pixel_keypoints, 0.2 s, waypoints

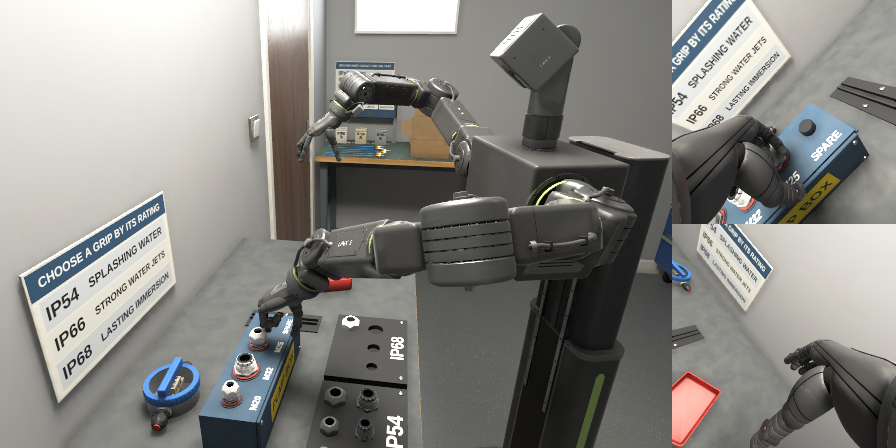R -42 -174 1157, -1 93 37, -99 3 -10, 81, tips 13 -10 103, 18 89 104, 3 90 105, -11 90 102, -24 88 86. L -105 199 826, -1 93 38, 97 11 -24, 24, tips 13 -13 104, 13 -64 105, 6 -37 62, -8 -34 56, -18 -33 50. Base. Camera 590, 1 -93 -38

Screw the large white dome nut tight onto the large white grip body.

R483331500502400500464401500 L418577490433663495413660486t500501500i499500500m500500500l501500499 B500500500
